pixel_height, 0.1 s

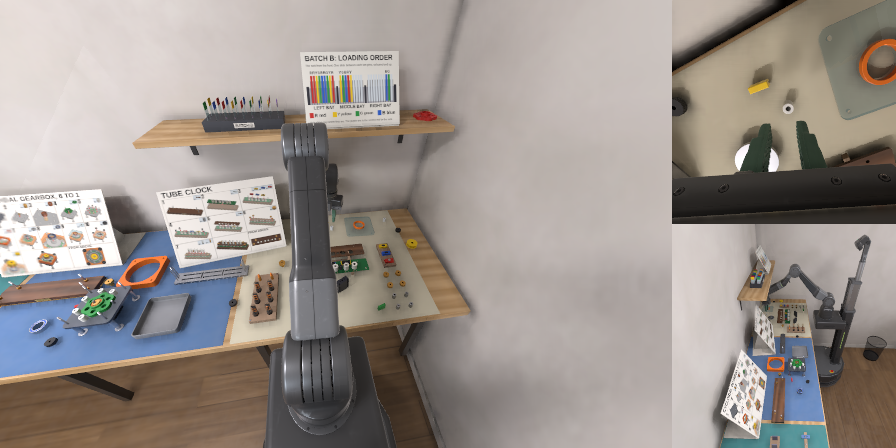R -28 649 772, 0 100 0, 98 0 -21, 26. Base. Head -9 41. Camera 723, 0 66 75, 100 0 0

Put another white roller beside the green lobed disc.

R329219064500500500500
